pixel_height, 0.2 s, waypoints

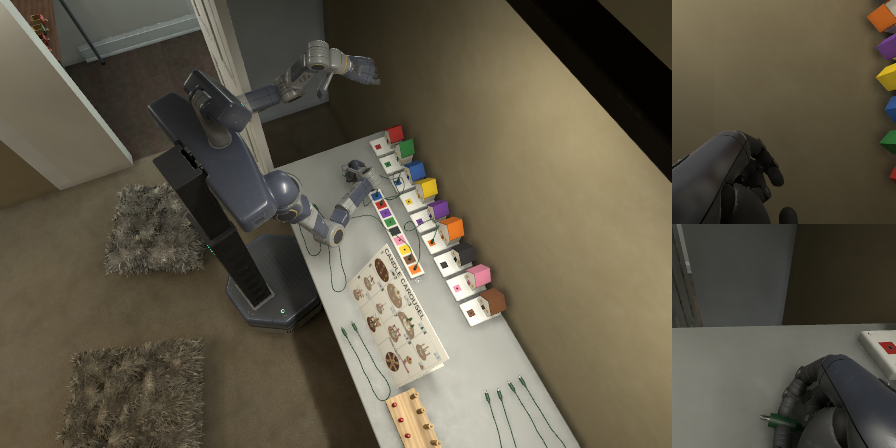R -1 1599 1036, -46 89 5, 13 1 99, 1, tips 17 35 107, 20 56 109, 6 46 62, -10 43 56, -22 41 50. L 68 1055 1065, 23 76 61, -94 0 35, 12, tips 18 -28 106, 18 -65 107, 7 -44 75, -10 -41 66, -21 -39 59. Base. Camera 1607, -3 89 45, 100 3 0

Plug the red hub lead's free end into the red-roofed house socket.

R346175007500500500499t501509496i500491494m500500500r500500500l500500500 L365078552500500500501t500501500i500500500m500500499r500500500l500500500 B500500500
